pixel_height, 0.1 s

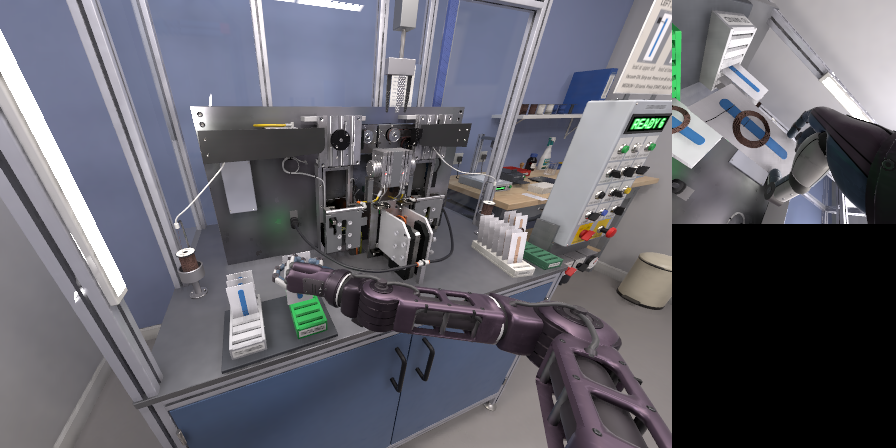R -84 289 415, -33 -1 94, -94 0 -33, 32, tips 13 9 92, 13 69 92, 5 38 53, -8 36 48, -18 35 43. Base. Head -20 26. Camera 497, 0 43 90, 100 0 0

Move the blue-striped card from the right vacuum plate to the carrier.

R298261188502499501485t500505499i501496500m500500500r500499500l500500500 B500500500
